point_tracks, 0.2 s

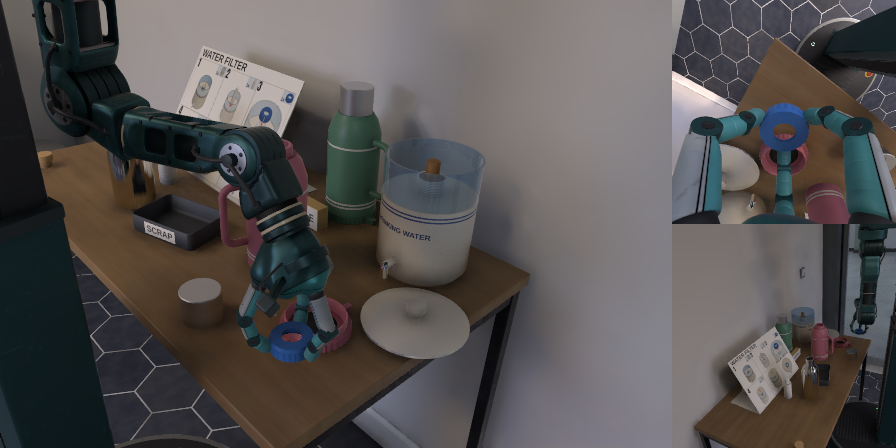R -57 147 722, -4 87 49, -73 -36 58, 52, tips 0 -34 152, 30 17 152, -29 17 152. Base. Camera 571, 4 -87 -48
0: (291.3, 258.9, 0.663)
1: (310.6, 350.0, 0.701)
2: (272.6, 323.6, 0.742)
3: (0.000, -0.034, 0.152)
4: (0.030, 0.017, 0.152)
5: (-0.029, 0.017, 0.152)
base: (0.000, 0.000, 0.000)

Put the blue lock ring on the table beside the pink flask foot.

0: (286.8, 295.5, 0.681)
1: (301.9, 380.1, 0.722)
2: (272.6, 358.4, 0.755)
3: (0.000, -0.009, 0.142)
4: (0.000, 0.000, 0.137)
5: (0.001, -0.001, 0.136)
